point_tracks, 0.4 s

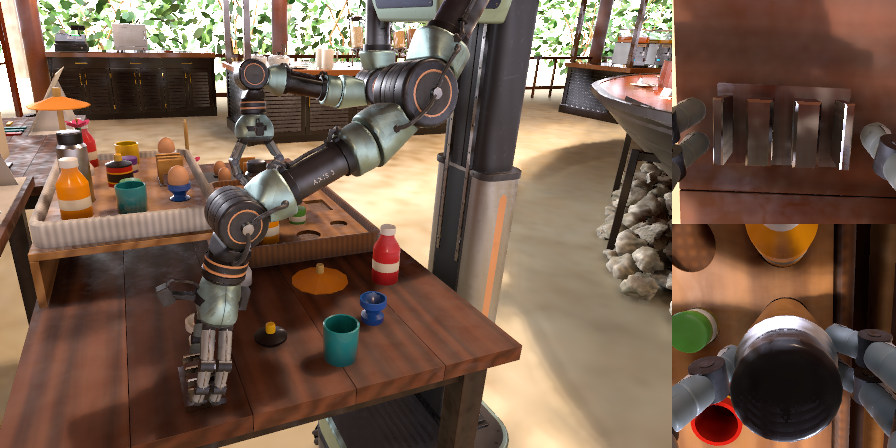R -187 -110 1186, 3 97 23, -93 11 -35, 47, tips 0 -32 145, 12 32 146, -12 32 146. L -194 209 719, -27 93 26, -37 -35 86, 95, tips 0 57 146, 12 -55 147, -12 -55 147. Base. Camera 1259, 3 -93 -37
0: (253.2, 125.5, 1.159)
1: (270.2, 175.8, 1.198)
2: (242.5, 177.9, 1.174)
3: (0.000, -0.032, 0.145)
4: (0.012, 0.032, 0.146)
5: (-0.012, 0.032, 0.146)
10: (217.6, 293.5, 0.688)
11: (195.3, 345.4, 0.769)
12: (206.8, 393.4, 0.670)
13: (0.000, 0.057, 0.146)
14: (0.012, -0.055, 0.147)
15: (-0.012, -0.055, 0.147)
base: (0.000, 0.000, 0.000)

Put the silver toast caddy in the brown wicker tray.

0: (253.4, 127.1, 1.159)
1: (267.3, 177.6, 1.196)
2: (245.7, 179.3, 1.178)
3: (0.000, -0.008, 0.138)
4: (0.012, 0.012, 0.141)
5: (-0.012, 0.011, 0.140)
10: (217.5, 293.5, 0.688)
11: (196.3, 350.2, 0.758)
12: (205.2, 387.5, 0.681)
13: (0.000, 0.043, 0.146)
14: (0.012, -0.043, 0.147)
15: (-0.012, -0.042, 0.147)
